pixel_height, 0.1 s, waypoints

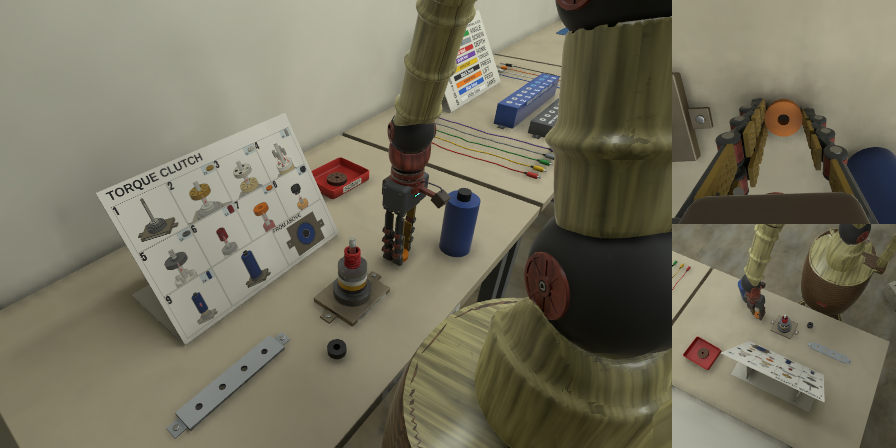R 128 615 730, -1 100 0, 66 0 76, 38. Base. Camera 638, -1 60 80, 100 2 0

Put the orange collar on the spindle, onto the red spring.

R399245029500500499492 B501500500
